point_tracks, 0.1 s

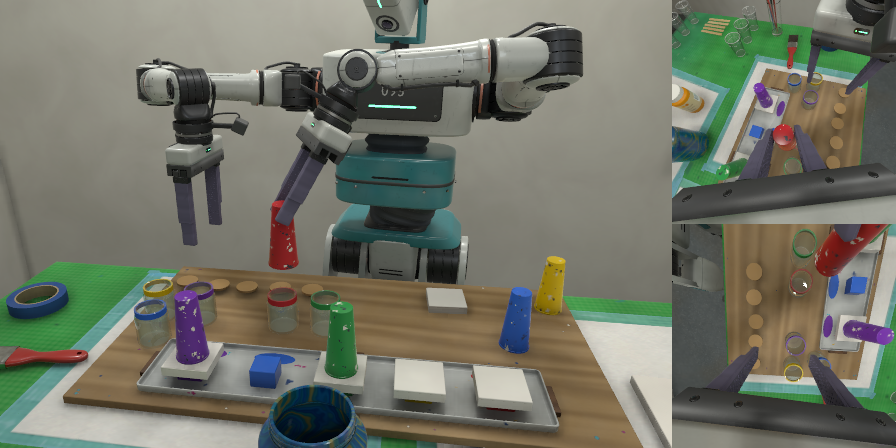R -251 7 967, -1 93 37, -22 36 -91, 93. L -90 -20 858, -49 85 19, -28 -36 89, 38. Base. Camera 562, 0 -93 -37
0: (196.4, 165.3, 0.923)
1: (215.3, 216.6, 1.019)
2: (187.8, 238.4, 0.916)
10: (315.3, 147.8, 0.835)
11: (278.0, 205.2, 0.883)
12: (284.4, 216.8, 0.832)
base: (0.000, 0.000, 0.000)

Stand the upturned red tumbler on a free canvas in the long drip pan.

0: (233.9, 173.2, 0.933)
1: (249.1, 223.1, 1.029)
2: (226.8, 245.8, 0.926)
10: (352.5, 155.9, 0.808)
11: (312.6, 215.4, 0.855)
12: (320.5, 226.8, 0.809)
